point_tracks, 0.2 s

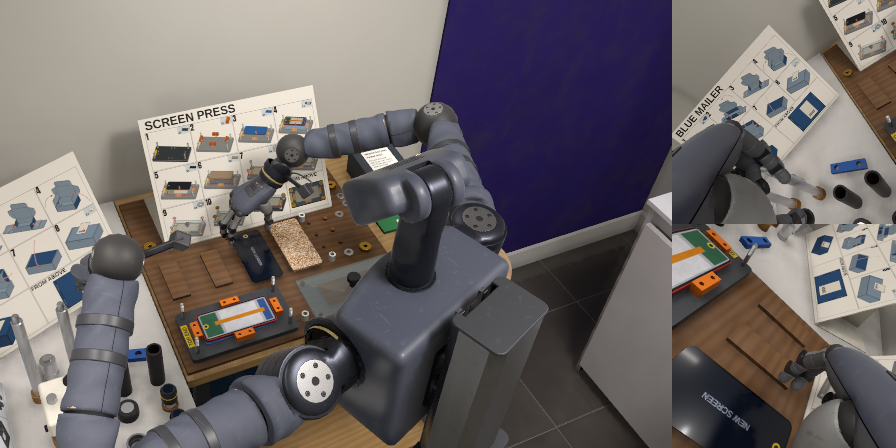R -199 17 1779, -11 70 70, -87 28 -42, 79, tips 15 0 124, 24 93 125, 6 94 126, -10 40 66, -22 40 59. L -358 124 1278, -7 73 68, 54 60 -59, 14, tips 15 -27 124, 15 -67 125, 6 -43 74, -10 -40 66, -21 -39 60. Base. Camera 1311, 7 -73 -68
0: (249.6, 191.8, 1.695)
1: (267.3, 224.2, 1.800)
2: (227.4, 236.6, 1.758)
3: (0.015, 0.000, 0.124)
4: (0.024, 0.093, 0.125)
5: (0.006, 0.094, 0.126)
6: (-0.010, 0.040, 0.066)
7: (-0.022, 0.040, 0.059)
10: (106.0, 246.8, 1.196)
11: (119.4, 305.7, 1.268)
12: (111.7, 292.1, 1.288)
13: (0.015, -0.027, 0.124)
14: (0.015, -0.067, 0.125)
15: (0.006, -0.043, 0.074)
16: (-0.010, -0.040, 0.066)
17: (-0.021, -0.039, 0.060)
base: (0.000, 0.000, 0.000)

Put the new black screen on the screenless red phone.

0: (250.9, 189.3, 1.701)
1: (268.9, 222.2, 1.805)
2: (228.2, 232.7, 1.768)
4: (0.024, 0.094, 0.125)
10: (105.7, 246.9, 1.196)
11: (119.2, 305.8, 1.268)
12: (111.5, 292.2, 1.288)
13: (0.015, -0.026, 0.124)
15: (0.006, -0.043, 0.073)
17: (-0.021, -0.039, 0.059)
